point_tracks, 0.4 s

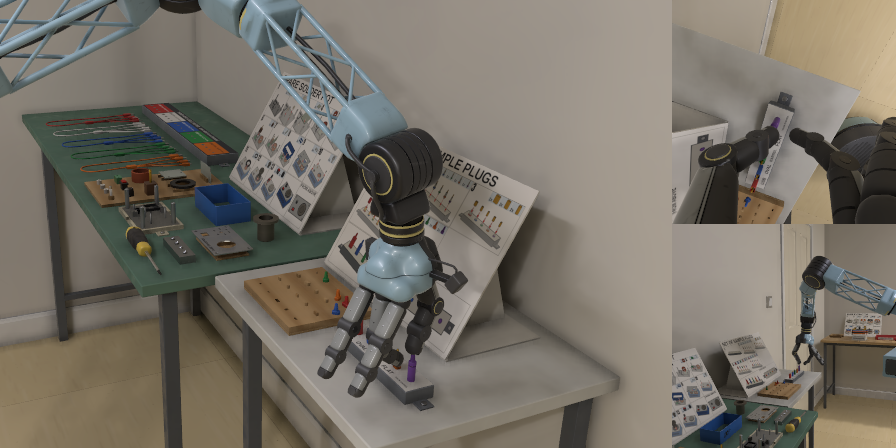R 97 174 1217, 5 90 43, -73 33 -60, 13, tips 0 -19 175, 30 124 158, 0 17 178, -30 122 159. Camera 676, 3 -93 -36
0: (401.9, 271.8, 1.164)
1: (411.4, 341.0, 1.226)
2: (395.7, 350.7, 1.207)
3: (0.000, -0.019, 0.175)
4: (0.030, 0.124, 0.158)
5: (0.000, 0.017, 0.178)
6: (-0.030, 0.122, 0.159)

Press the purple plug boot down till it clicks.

0: (401.1, 280.4, 1.171)
1: (410.7, 348.8, 1.233)
2: (394.3, 358.9, 1.212)
3: (0.000, -0.020, 0.175)
4: (0.030, 0.126, 0.157)
6: (-0.030, 0.126, 0.156)
